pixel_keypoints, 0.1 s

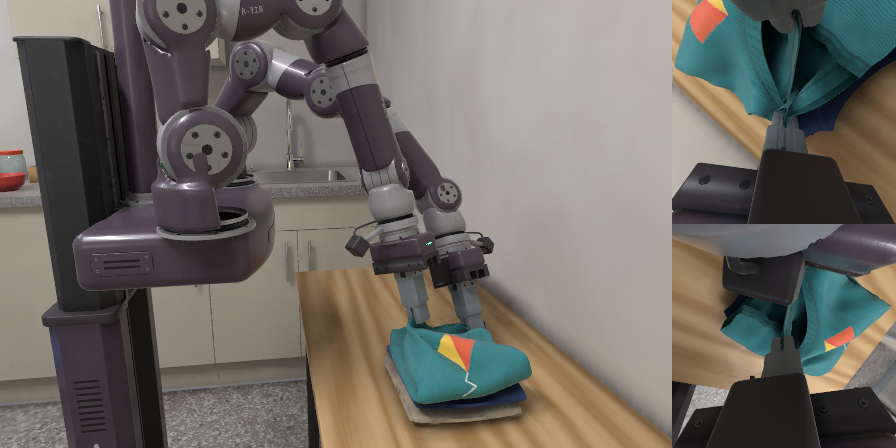R 129 141 742, 24 97 3, 72 -15 -68, 3. L 228 169 790, 21 96 -21, -36 27 89, 5. Base. Camera 421, -1 -97 -23

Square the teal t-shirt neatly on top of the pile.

R555526519566635520579635515 L616546500631651497638649503 B500500500
